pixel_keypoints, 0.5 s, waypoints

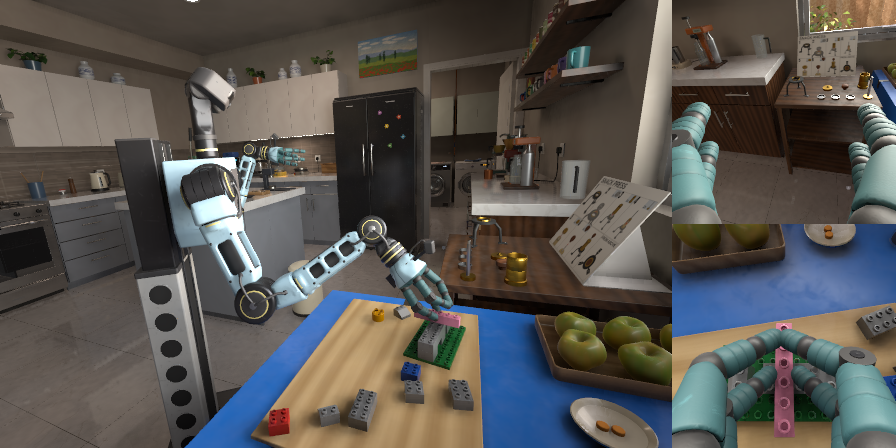R 225 180 668, 64 74 -21, -53 23 -82, 0, tips 19 -8 128, 19 4 127, -19 13 131, -19 -13 131. L -167 -297 1392, 98 16 -10, -15 36 -92, 112, tips 19 66 131, 19 -66 131, -19 -66 131, -19 66 131. Base. Camera 439, -6 -97 -23

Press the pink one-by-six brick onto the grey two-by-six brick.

R564566507603626506600632506t500497501i500503501m500492497r500508497 L436394500458404500466396500
